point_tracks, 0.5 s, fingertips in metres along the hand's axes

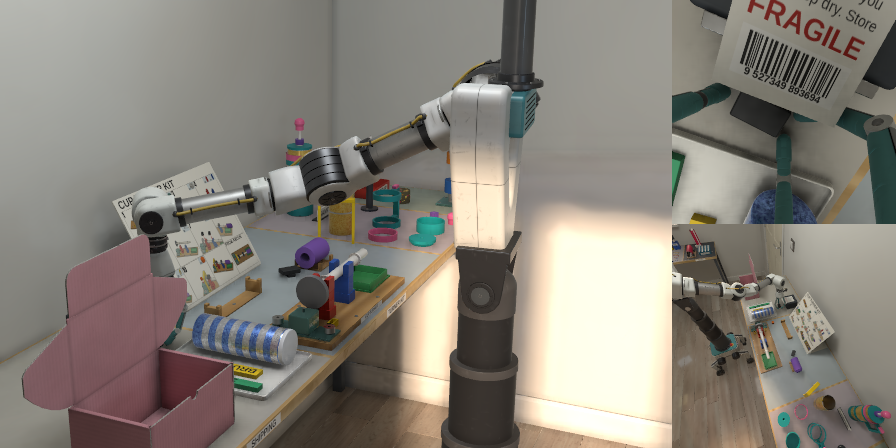R -378 246 2080, -1 96 30, 52 -25 82, 53, tips 0 -63 199, 15 9 200, -16 9 200. Base. Camera 869, 0 -96 -30
0: (154.2, 285.8, 2.044)
1: (145.3, 344.7, 2.050)
2: (168.4, 332.8, 2.110)
3 thumb: (0.000, -0.063, 0.199)
4 index: (0.015, 0.009, 0.200)
5 middle: (-0.016, 0.009, 0.200)
base: (0.000, 0.000, 0.000)

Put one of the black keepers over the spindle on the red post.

0: (154.4, 285.8, 2.044)
1: (148.0, 343.4, 2.056)
2: (166.2, 334.0, 2.103)
3 thumb: (0.000, -0.049, 0.199)
4 index: (0.011, 0.007, 0.200)
5 middle: (-0.011, 0.007, 0.200)
